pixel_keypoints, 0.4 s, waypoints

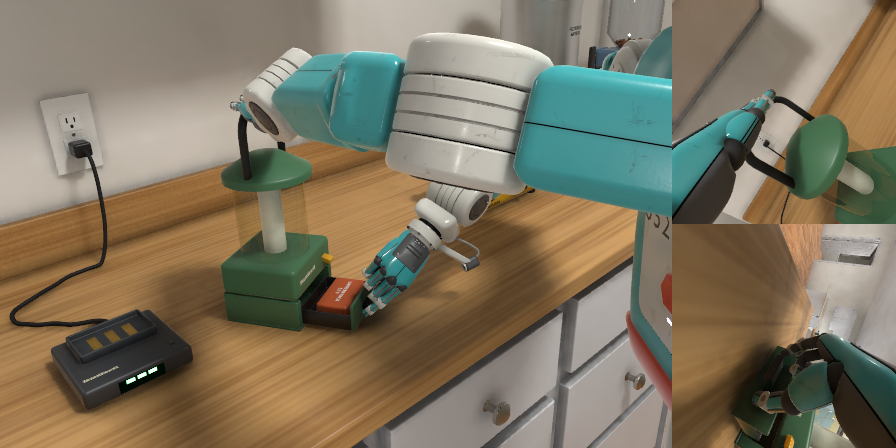R 46 92 717, -58 63 52, -34 39 -86, 29, tips 10 4 82, 10 58 83, 4 29 49, -7 26 43, -14 26 40. L -67 -85 659, -10 61 79, 29 77 -56, 20, tips 37 -69 49, 18 -97 61, 3 -101 68, -12 -98 62, -26 -82 56. Camera 390, -7 -92 -39

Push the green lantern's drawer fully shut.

R603520500539605484534618517t500514500i500488500m500500500r500500500l500500500 L442262511444408511438384500t501500501i495522517m502506507r500502502l500500499
